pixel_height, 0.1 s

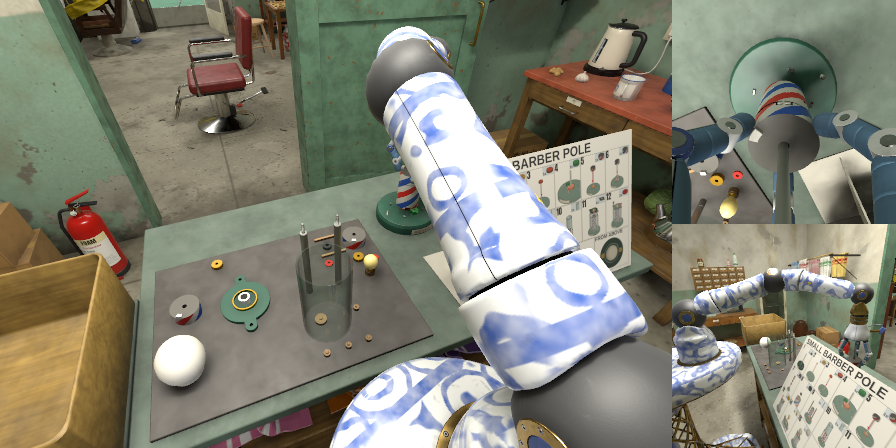R 177 445 693, 0 100 1, 84 0 -54, 51, tips 0 -34 146, 29 17 146, -29 16 146. Base. Camera 589, -1 66 75, 100 1 0

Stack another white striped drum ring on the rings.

R412169146500500500486t500501500i499500500m501500500 B500500500
